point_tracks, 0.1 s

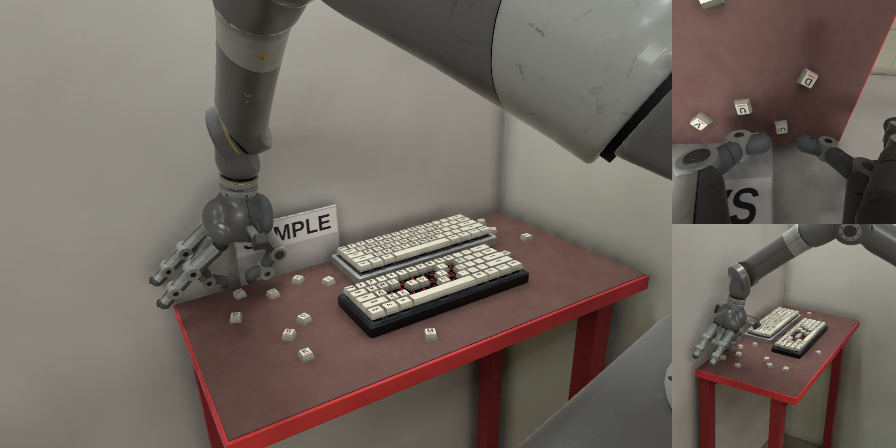R -171 100 885, -11 86 50, -89 13 -43, 29, tips 0 -27 158, 30 124 157, 0 25 160, -30 125 157. Camera 443, -8 -92 -38
0: (237.0, 220.8, 0.825)
1: (249.4, 278.4, 0.895)
2: (221.6, 283.6, 0.874)
3: (0.000, -0.027, 0.158)
4: (0.030, 0.124, 0.157)
5: (0.000, 0.025, 0.160)
6: (-0.030, 0.125, 0.157)

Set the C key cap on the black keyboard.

0: (238.3, 225.0, 0.827)
1: (247.8, 282.6, 0.895)
2: (225.6, 287.0, 0.878)
3: (0.000, -0.021, 0.158)
4: (0.030, 0.124, 0.158)
5: (0.000, 0.016, 0.160)
